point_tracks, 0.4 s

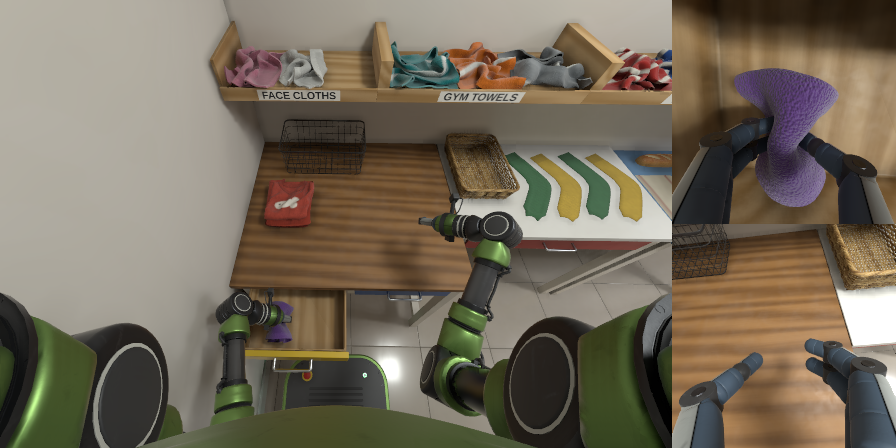R 315 -13 815, 2 -13 99, 100 2 -1, 46, tips 0 -32 145, 12 31 147, -12 31 147. L -208 337 892, -2 46 89, 100 4 0, 17, tips 0 19 144, 12 -14 145, -12 -16 145. Base. Head 0 57. Camera 1639, 0 -54 -84
0: (450.0, 223.6, 0.696)
1: (423.4, 218.6, 0.815)
2: (444.1, 219.0, 0.815)
3: (0.000, -0.032, 0.145)
4: (0.012, 0.031, 0.147)
5: (-0.012, 0.031, 0.147)
10: (268.0, 314.6, 0.785)
11: (280.8, 319.6, 0.892)
12: (270.1, 319.2, 0.892)
13: (0.000, 0.019, 0.144)
14: (0.012, -0.014, 0.145)
15: (-0.012, -0.016, 0.145)
base: (0.000, 0.000, 0.000)
head: (0.000, 0.999)

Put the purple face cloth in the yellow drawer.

0: (450.1, 223.7, 0.696)
1: (423.5, 218.7, 0.815)
2: (444.2, 219.0, 0.814)
4: (0.012, 0.030, 0.147)
10: (268.1, 316.0, 0.797)
11: (279.2, 320.3, 0.904)
12: (272.9, 320.2, 0.904)
13: (0.000, -0.008, 0.130)
14: (0.012, 0.006, 0.136)
15: (-0.012, 0.004, 0.136)
head: (0.000, 0.998)
